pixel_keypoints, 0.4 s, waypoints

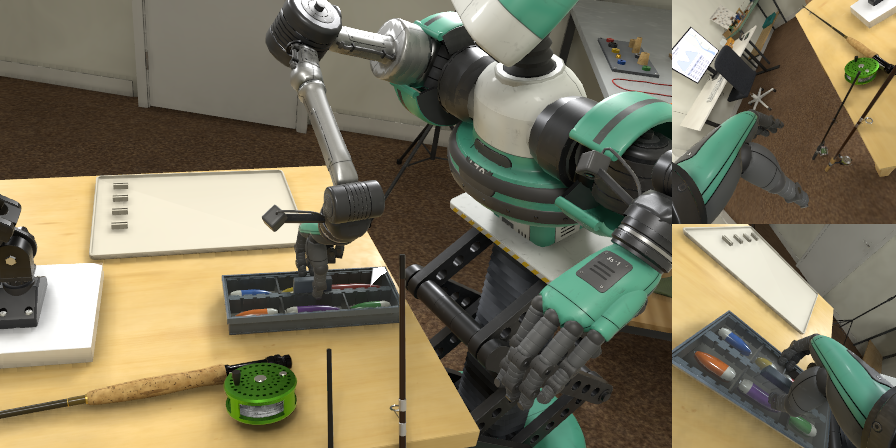R -36 86 1078, -8 86 51, -29 -51 81, 42, tips 15 18 125, 23 75 125, 6 75 125, -10 40 66, -21 39 59. L 218 141 697, -7 86 51, 87 -19 45, 96, tips 15 12 123, 21 -106 124, 4 -106 125, -13 -107 122, -28 -104 102. Base. Camera 1428, 9 -85 -52

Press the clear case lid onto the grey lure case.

R482425489481543492472513489t500500500i500500500m500500500r500500500l501500500 L744560500 B500500500
